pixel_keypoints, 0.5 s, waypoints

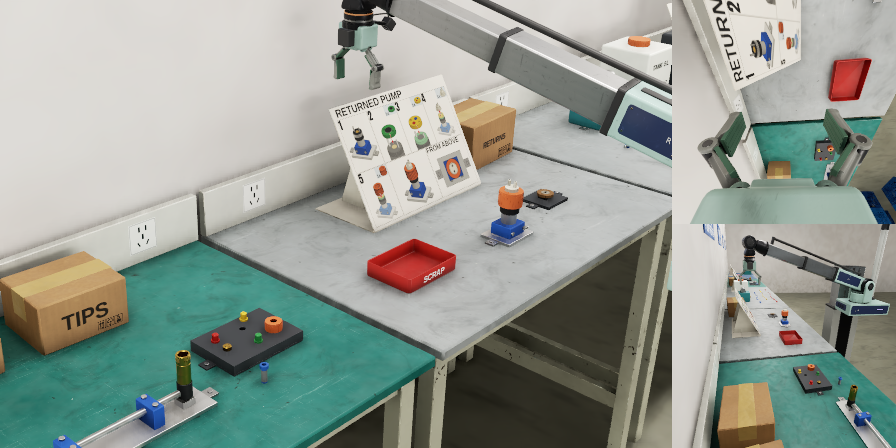R 45 -308 2100, -2 91 42, 70 31 -64, 96. Base. Camera 949, 2 -91 -42

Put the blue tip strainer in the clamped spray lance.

R521209500 B564503500
